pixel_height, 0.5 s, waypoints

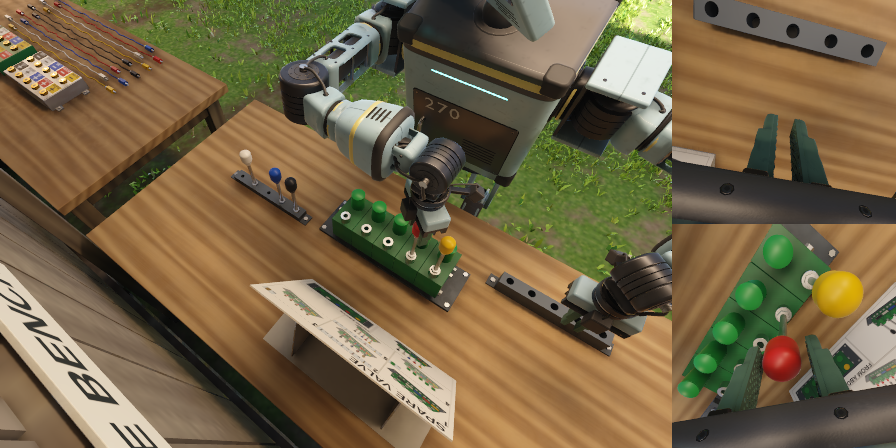R 154 673 392, 1 100 0, 23 0 -97, 42. L 450 735 212, -1 100 0, 80 1 -60, 14. Base. Camera 904, -3 85 52, 100 3 0

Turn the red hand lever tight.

R418229232498366499500 L573321171500500499500 B500500500
